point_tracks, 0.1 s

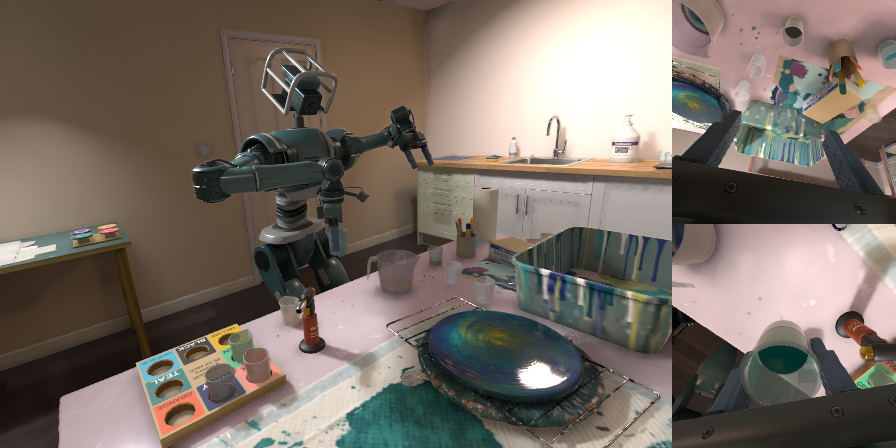R 0 54 982, 7 96 27, -1 27 -96, 55. L 325 -226 1307, 38 91 -15, 77 -22 60, 87. Base. Camera 539, -7 -96 -26
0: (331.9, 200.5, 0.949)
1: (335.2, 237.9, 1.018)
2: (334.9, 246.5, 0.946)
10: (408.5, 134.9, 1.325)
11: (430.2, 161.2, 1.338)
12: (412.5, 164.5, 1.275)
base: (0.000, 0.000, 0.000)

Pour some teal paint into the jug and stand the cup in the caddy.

0: (315.2, 204.4, 0.915)
1: (321.2, 243.3, 0.980)
2: (315.9, 251.8, 0.915)
10: (408.5, 134.9, 1.325)
11: (430.3, 161.2, 1.338)
12: (412.5, 164.4, 1.275)
